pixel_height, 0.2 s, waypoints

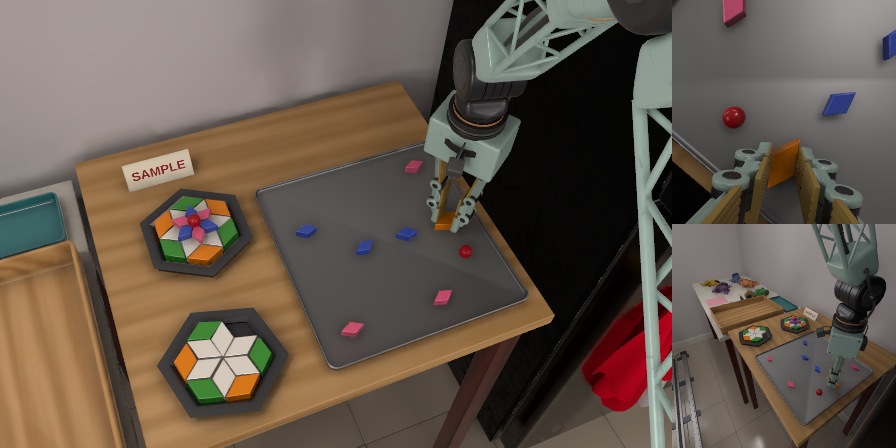R 241 987 751, 0 100 0, -84 0 55, 26. Camera 1026, 3 81 59, 100 -4 0

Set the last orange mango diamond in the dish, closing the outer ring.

R449210045500501500498
